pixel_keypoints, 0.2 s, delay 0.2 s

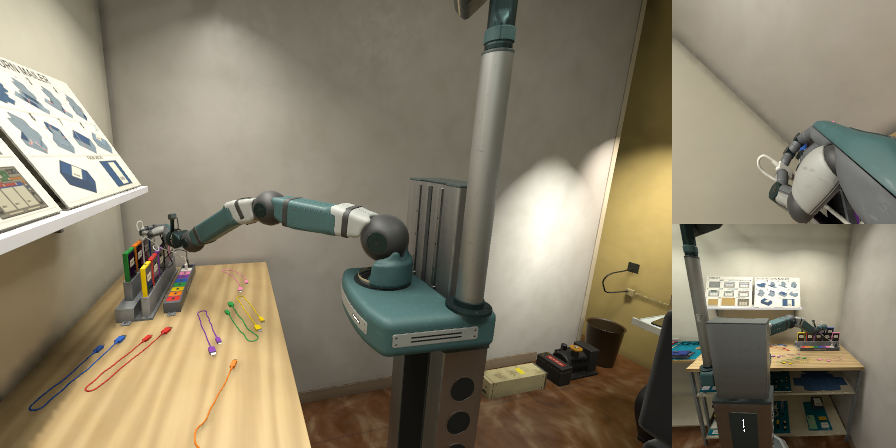R -701 26 1174, -99 2 -17, -17 -19 97, 0, tips 18 37 105, 20 58 109, 7 45 63. Base. Camera 501, 3 -98 -20

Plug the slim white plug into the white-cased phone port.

R340509504303510504306508504t501509496i501489494m500500500 B500500500
